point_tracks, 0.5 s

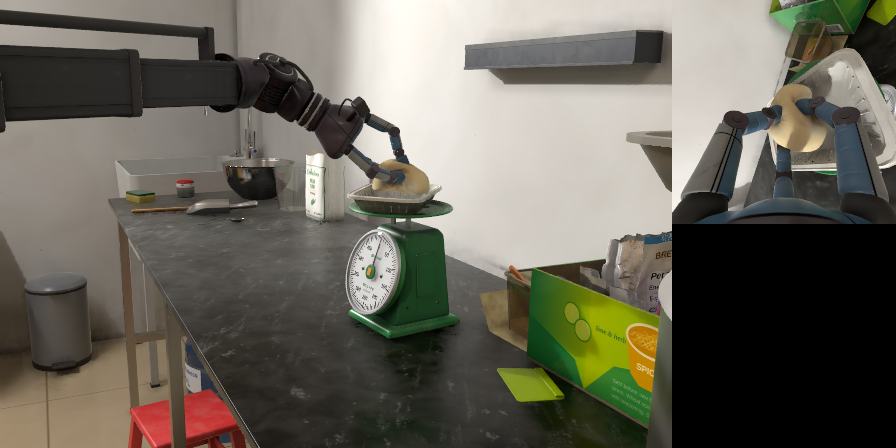R 102 -92 1088, 84 52 18, -54 83 13, 20, tips 0 -8 145, 20 11 146, -20 11 146. Camera 397, 0 -98 -21
0: (336.0, 126.2, 1.067)
1: (404.8, 156.1, 1.085)
2: (391.0, 176.8, 1.091)
3: (0.000, -0.008, 0.145)
4: (0.020, 0.011, 0.146)
5: (-0.020, 0.011, 0.146)

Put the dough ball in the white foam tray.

0: (340.2, 134.4, 1.071)
1: (400.9, 176.3, 1.093)
2: (390.7, 188.0, 1.096)
3: (0.000, -0.005, 0.144)
4: (0.013, 0.007, 0.142)
5: (-0.013, 0.008, 0.143)
